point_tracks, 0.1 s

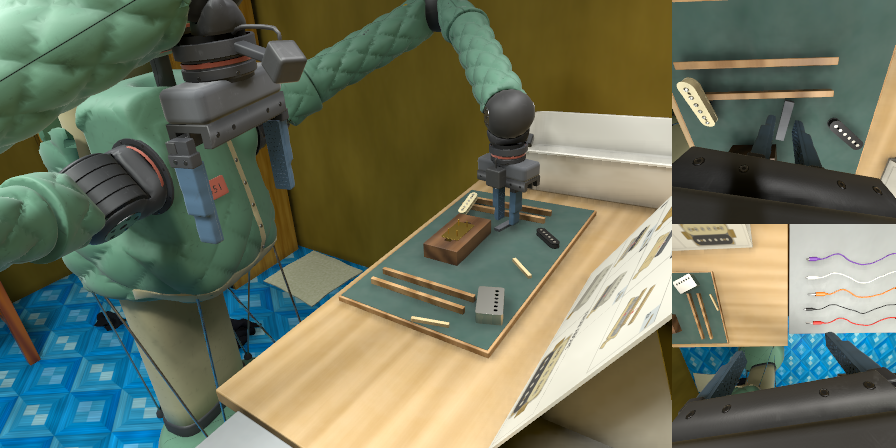R -84 -23 489, 13 89 45, -46 45 -76, 110. L 344 -17 1009, 13 89 45, 57 30 -77, 25. Camera 515, -13 -89 -45
0: (220.4, 74.8, 0.435)
1: (285.0, 174.7, 0.538)
2: (205.0, 230.9, 0.439)
10: (507.0, 158.4, 0.956)
11: (515.2, 217.8, 0.992)
12: (496.8, 211.4, 1.027)

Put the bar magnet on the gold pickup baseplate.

0: (220.6, 74.7, 0.436)
1: (285.2, 174.6, 0.539)
2: (205.2, 230.7, 0.439)
10: (507.0, 161.3, 0.960)
11: (515.2, 220.3, 0.996)
12: (496.8, 213.9, 1.030)
